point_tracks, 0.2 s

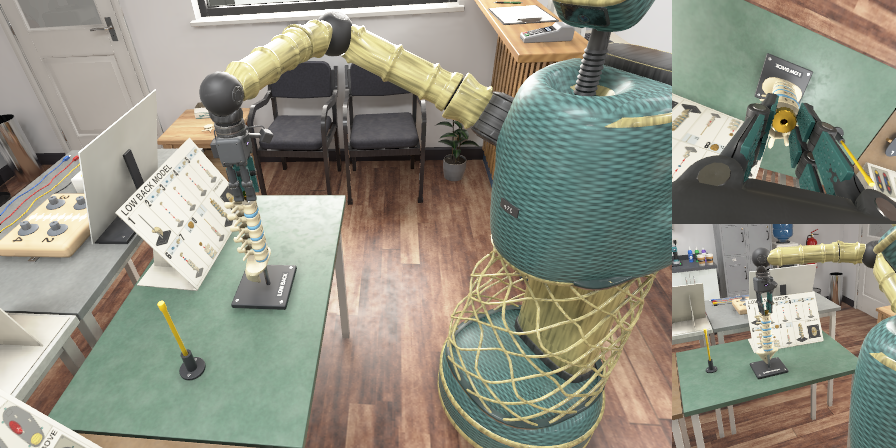R -211 -81 1023, 9 80 60, -5 60 -80, 25. Base. Camera 860, -8 -80 -60
0: (233.3, 142.4, 0.951)
1: (247.0, 183.6, 1.041)
2: (243.0, 194.0, 1.005)
base: (0.000, 0.000, 0.000)

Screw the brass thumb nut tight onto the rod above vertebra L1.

0: (234.1, 143.5, 0.952)
1: (249.7, 186.0, 1.036)
2: (241.4, 193.2, 1.013)
